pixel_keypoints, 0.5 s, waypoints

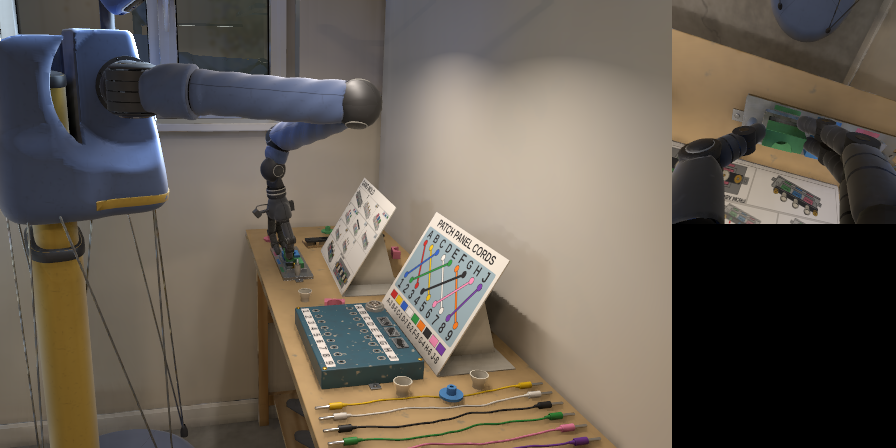R -162 82 2018, 11 94 32, -44 -24 86, 44, tips 0 -35 176, 15 26 176, -15 37 179. Base. Camera 1566, 2 -96 -27

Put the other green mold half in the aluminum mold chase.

R443486501451543505446537498t500504499i500501501m500491498 B500500500
